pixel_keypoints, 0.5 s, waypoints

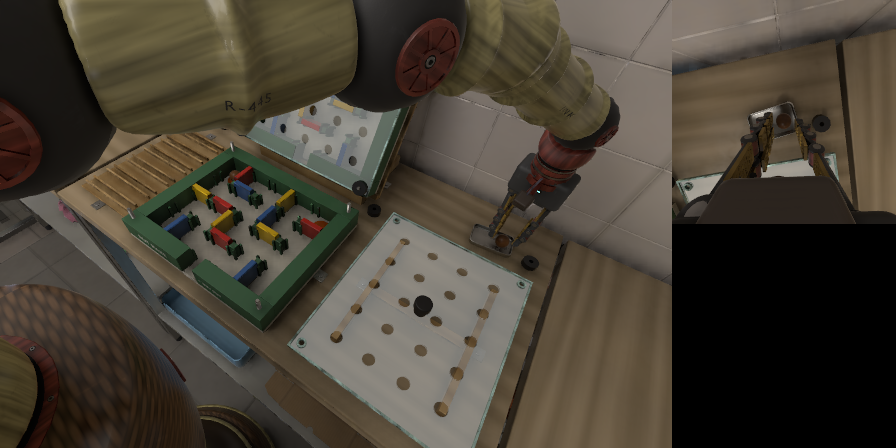R 362 16 723, 2 59 80, 72 55 -42, 35. Base. Camera 1453, 5 -65 -76

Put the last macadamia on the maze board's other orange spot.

R690466526655509522678531523
